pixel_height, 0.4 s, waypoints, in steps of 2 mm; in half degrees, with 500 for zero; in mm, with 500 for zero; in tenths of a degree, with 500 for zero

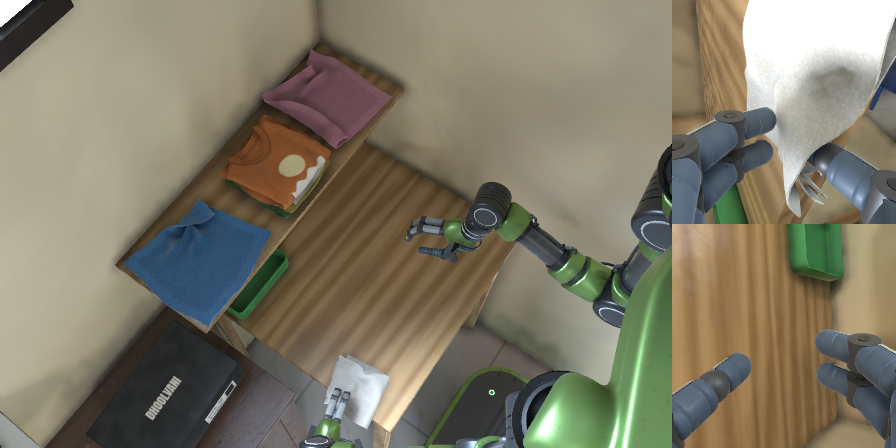R 134 1471 669, -78 61 14, -53 -76 37, 40, tips 0 -30 145, 12 28 146, -12 28 147. L -55 1666 347, 27 46 84, -19 88 -42, 11, tips 0 14 146, 12 -14 147, -12 -14 147. Base. Camera 2493, -4 90 44, 100 4 0

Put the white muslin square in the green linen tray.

R417241511499499500501t500499500i500501500m500500500 L339400410500500500489t500492500i500509500m500509500 B500500500
